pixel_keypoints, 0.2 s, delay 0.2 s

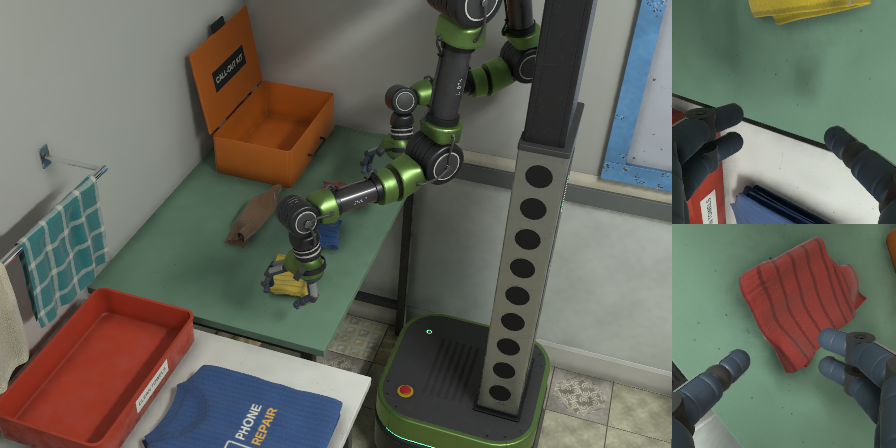R 108 -129 2360, -48 65 59, -64 -72 27, 50, tips 0 -34 146, 12 33 147, -12 33 147. L -118 159 1953, -44 61 66, 83 55 4, 59, tips 0 38 145, 12 -37 147, -12 -38 147. Base. Camera 1401, 1 -80 -60

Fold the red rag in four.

R556380499544443498528413503t500499500i500500500m500500500 L469557500463618500432587500t500500500i500500500m500499500 B500500500
